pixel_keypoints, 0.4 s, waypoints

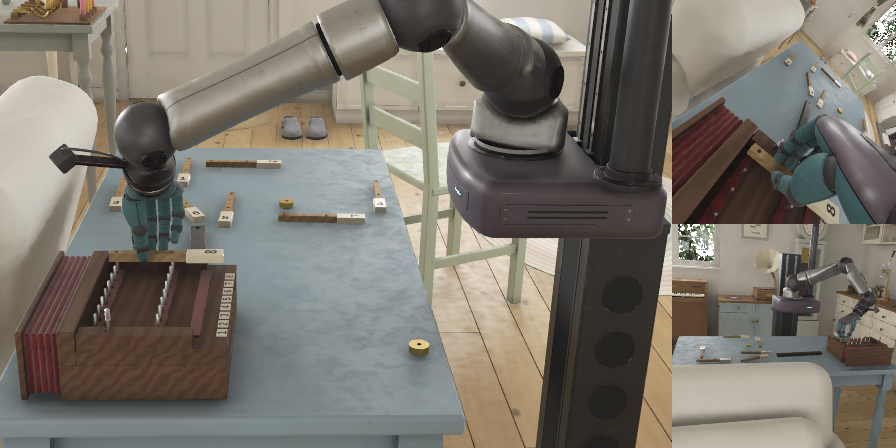R -263 35 1374, -3 91 42, -16 -42 89, 7, tips 15 37 123, 21 59 125, 4 59 124, -12 56 121, -28 57 109. Base. Camera 1431, 2 -93 -36

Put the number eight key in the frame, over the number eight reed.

R304428503308555505309545501t501513495i499490496m500499499r500498499l500500500
